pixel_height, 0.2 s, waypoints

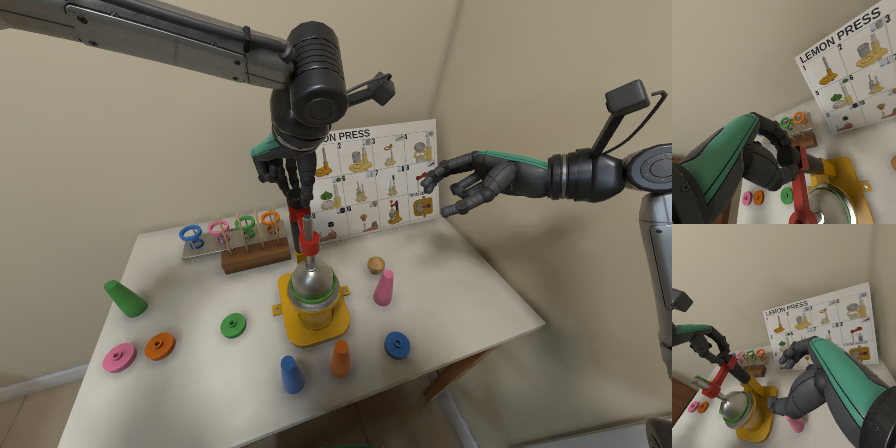R 169 231 316, -82 56 -12, -15 1 99, 53, tips 15 13 125, 23 80 125, 6 80 125, -10 40 66, -21 39 59. L -64 247 340, 0 100 0, 57 0 -82, 28, tips 17 -24 124, 24 -67 125, 6 -67 125, -10 -41 61, -21 -40 55. Base. Camera 524, 1 68 73, 100 -1 0

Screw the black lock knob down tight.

R438195293500500500499t500499500i500500500r500500500l501500499 L295194276500556499485t499480494i499508498m500509497r500500497l500500498 B500500500
